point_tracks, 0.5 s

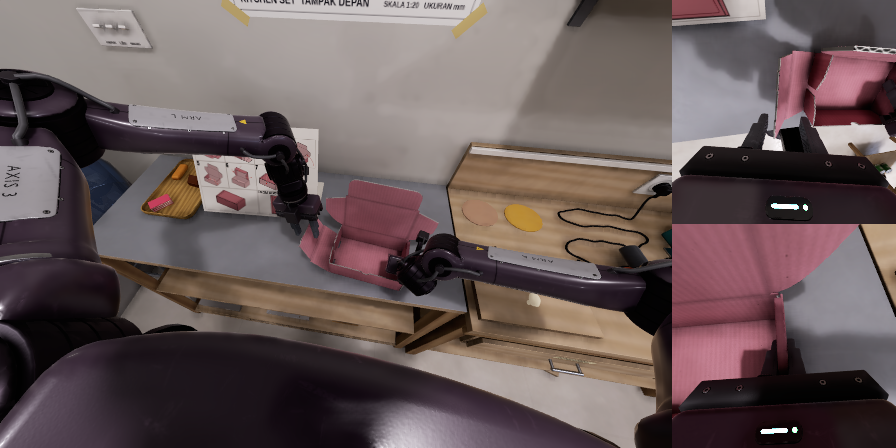R 205 120 691, 15 4 99, 96 23 -16, 9. L -82 22 634, 14 70 70, 95 11 -30, 45. Base. Head 13 54. Camera 656, 0 -58 -82
0: (408.7, 268.2, 0.573)
1: (397.3, 260.9, 0.694)
2: (407.0, 263.4, 0.689)
10: (294.5, 197.6, 0.550)
11: (316.5, 232.2, 0.625)
12: (295.5, 229.4, 0.644)
base: (0.000, 0.000, 0.000)
head: (0.220, 0.949)

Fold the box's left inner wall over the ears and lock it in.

0: (408.0, 269.4, 0.575)
1: (397.1, 261.3, 0.695)
2: (406.4, 263.6, 0.691)
10: (265.4, 204.0, 0.562)
11: (302.1, 218.6, 0.652)
12: (284.0, 218.6, 0.680)
